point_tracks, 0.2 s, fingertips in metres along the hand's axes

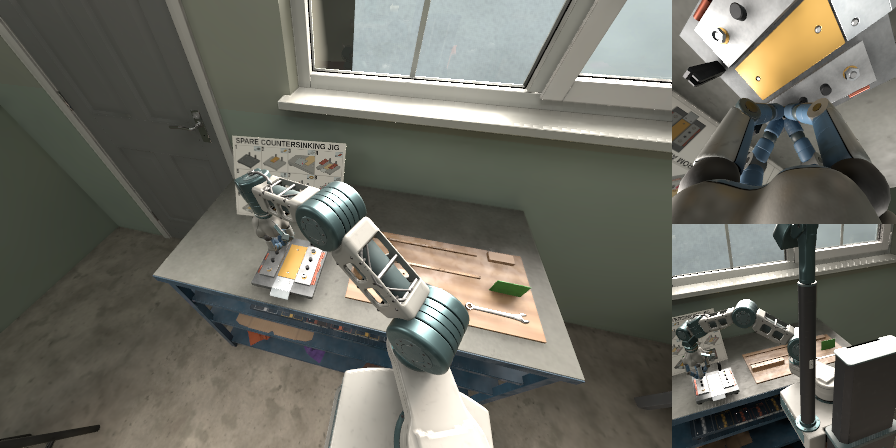R -190 59 837, 7 59 80, -99 -4 12, 6, tips 0 -12 158, 13 0 158, 0 13 158, -13 0 158. Base. Camera 727, 0 -67 -74
0: (268.3, 218.9, 0.741)
1: (282.2, 240.8, 0.836)
2: (274.7, 240.4, 0.839)
3 thumb: (0.000, -0.012, 0.158)
4 index: (0.013, 0.000, 0.158)
5 middle: (0.000, 0.013, 0.158)
6 ring: (-0.013, 0.000, 0.158)
base: (0.000, 0.000, 0.000)

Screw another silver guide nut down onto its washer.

0: (267.8, 219.2, 0.741)
1: (281.6, 239.5, 0.840)
2: (274.5, 242.1, 0.835)
3 thumb: (0.000, -0.012, 0.157)
4 index: (0.012, 0.000, 0.157)
5 middle: (0.000, 0.011, 0.157)
6 ring: (-0.011, 0.000, 0.157)
